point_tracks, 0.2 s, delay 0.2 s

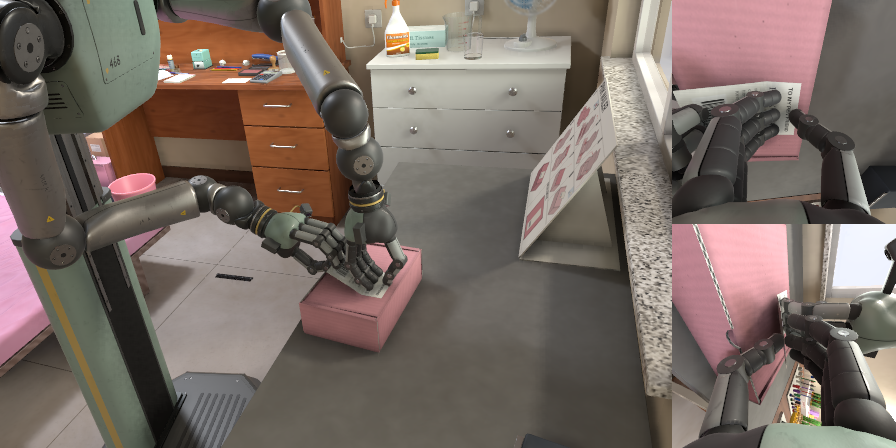R 1 70 1038, 86 46 -21, 24 -75 -62, 0, tips 0 -8 143, 23 13 146, 0 8 143, -23 13 146. L 80 95 1010, 18 87 46, 88 7 -47, 9, tips 0 15 145, 23 -12 146, 0 -12 146, -23 -12 146. Base. Camera 1439, -10 -86 -49
0: (281.4, 230.8, 1.063)
1: (334.2, 264.0, 1.044)
2: (336.8, 256.4, 1.032)
3: (0.000, -0.008, 0.143)
4: (0.023, 0.013, 0.146)
5: (0.000, 0.008, 0.143)
6: (-0.023, 0.013, 0.146)
10: (369.0, 217.7, 0.955)
11: (386.0, 276.3, 1.003)
12: (371.4, 274.4, 1.017)
13: (0.000, 0.015, 0.145)
14: (0.023, -0.012, 0.146)
15: (0.000, -0.012, 0.146)
16: (-0.023, -0.012, 0.146)
base: (0.000, 0.000, 0.000)

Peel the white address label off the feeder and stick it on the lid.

0: (281.4, 230.8, 1.063)
1: (333.3, 266.6, 1.048)
2: (337.6, 254.0, 1.027)
3: (0.000, -0.020, 0.144)
4: (0.023, 0.021, 0.146)
5: (0.000, 0.017, 0.145)
6: (-0.023, 0.021, 0.146)
10: (368.7, 220.9, 0.957)
11: (387.0, 279.3, 1.004)
12: (370.1, 277.2, 1.020)
14: (0.023, -0.015, 0.148)
15: (0.000, -0.016, 0.148)
16: (-0.023, -0.016, 0.148)
